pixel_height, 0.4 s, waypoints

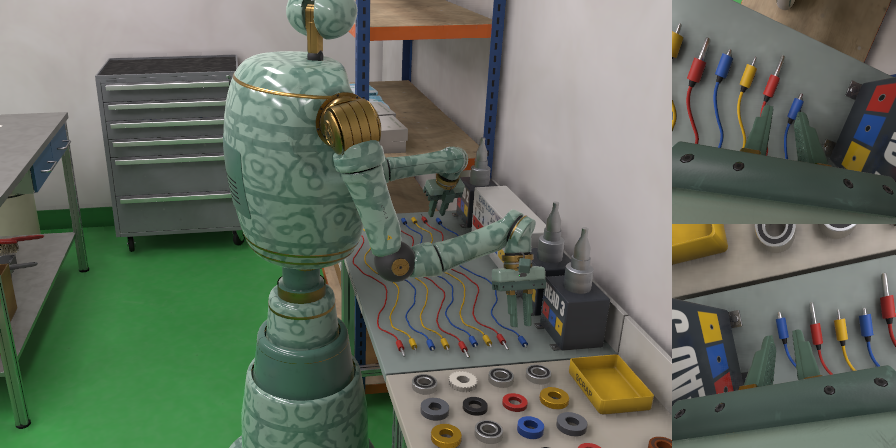R 415 859 1449, 5 92 -38, -99 -2 -17, 22. L 309 861 2116, -13 92 36, 95 2 31, 27. Base. Camera 908, 0 39 92, 100 0 0

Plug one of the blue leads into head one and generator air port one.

R520320050 L440211046500518500495
